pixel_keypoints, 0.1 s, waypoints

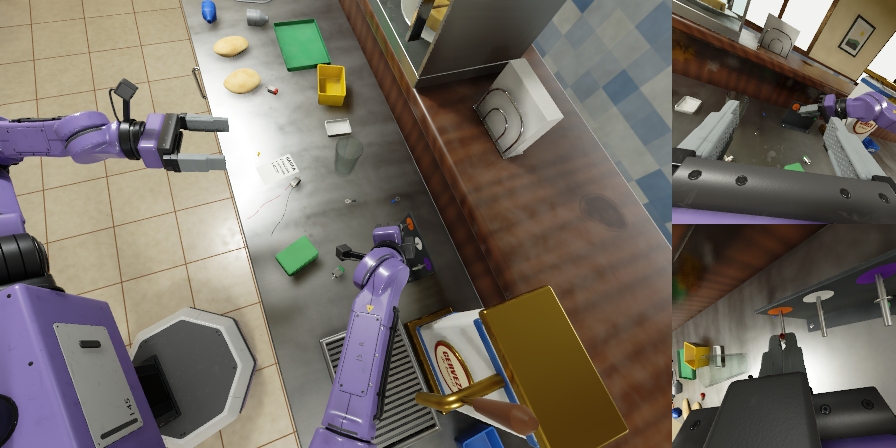R 135 17 717, 29 -34 90, 21 93 29, 5. L -211 -148 583, 98 -2 21, 14 81 -58, 94. Base. Camera 773, 12 -34 -93

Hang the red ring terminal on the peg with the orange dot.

R557541505564501505564512502 L313374500 B501500500
